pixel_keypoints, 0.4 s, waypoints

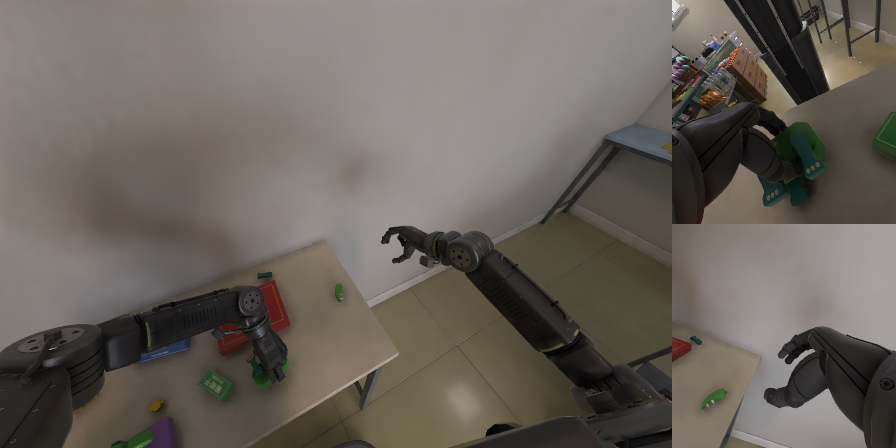R 146 69 653, -45 55 70, -32 -84 44, 44, tips 13 11 104, 20 68 106, 5 68 105, -8 34 55, -18 33 50. L -170 366 626, -9 77 63, -69 -50 52, 43, tips 14 -12 105, 19 -68 105, 5 -68 105, -7 -24 61, -16 -27 66. Base. Camera 745, 0 -72 -69

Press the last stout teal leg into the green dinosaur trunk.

R584500506559555503548519508t500499500i500500499m500500500r500500500l501500499 L427676486426698479437721491t503458485i499523494m500522493r499495511l501499500 B500500500
